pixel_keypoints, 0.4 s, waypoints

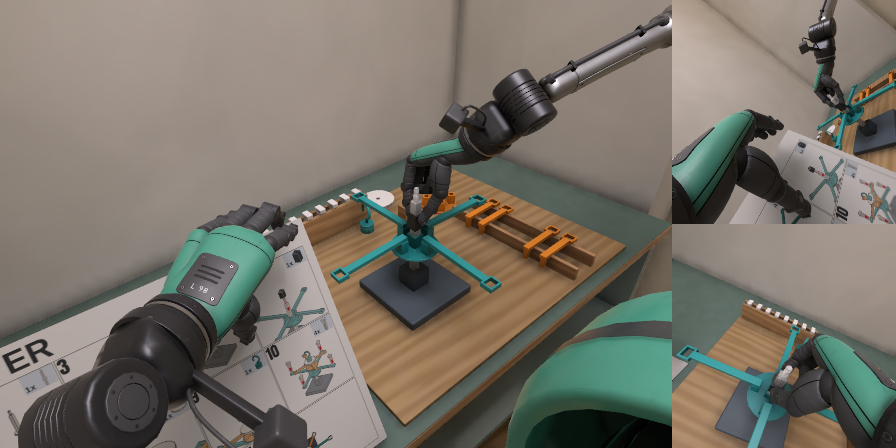R 128 -19 682, -17 89 42, -57 -43 70, 6, tips 17 32 124, 16 61 125, 6 45 63, -10 43 56, -22 42 51. L -72 58 449, 8 22 97, -32 93 -18, 96, tips 15 12 123, 21 -106 124, 4 -106 125, -13 -107 122, -28 -104 102. Base. Camera 565, -9 -81 -57

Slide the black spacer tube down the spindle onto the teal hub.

R599381512584495514575487508t500518494i502483494m500500500r500500500l500500500 L394561499 B500500500
